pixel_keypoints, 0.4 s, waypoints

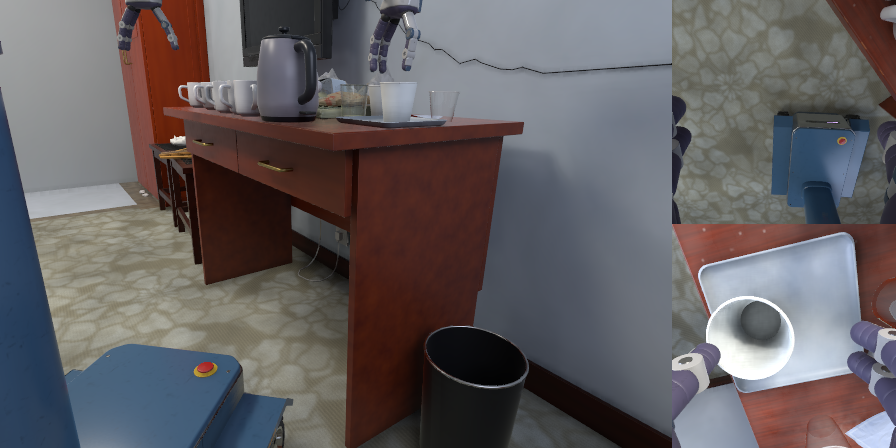R 113 -324 808, -11 95 28, -41 -30 86, 90, tips 0 -54 146, 12 53 147, -12 53 147. L -507 -487 1083, -1 95 31, 99 6 -15, 126, tips 0 75 145, 12 -74 147, -12 -74 147. Camera 825, 1 -95 -32

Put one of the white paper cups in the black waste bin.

R570168487575265481547269493t500500500i500500500m500500500 L307157500338231500289231500
